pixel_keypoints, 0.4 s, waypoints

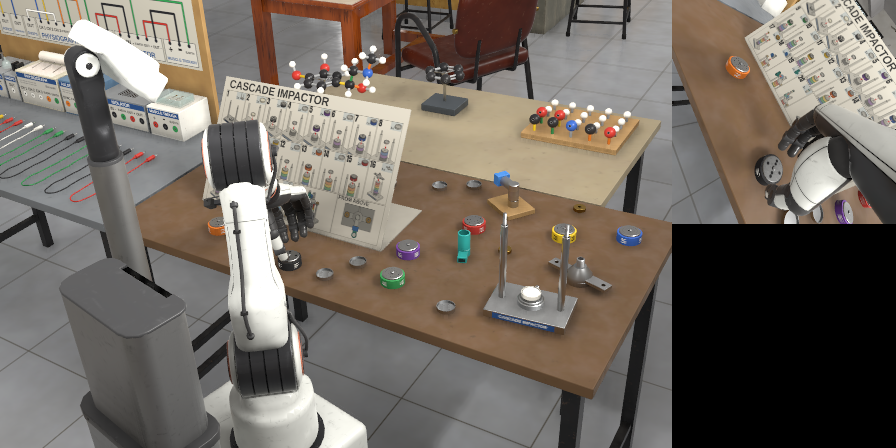R -118 48 1915, 25 84 49, 7 -52 85, 62, tips 21 25 177, 30 108 178, 5 108 178, -18 108 173, -39 112 155. Base. Camera 1083, -7 -85 -52

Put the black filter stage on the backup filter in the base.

R436474506448551508453525505t501500500i500500500m500500500l500500500 B500500500
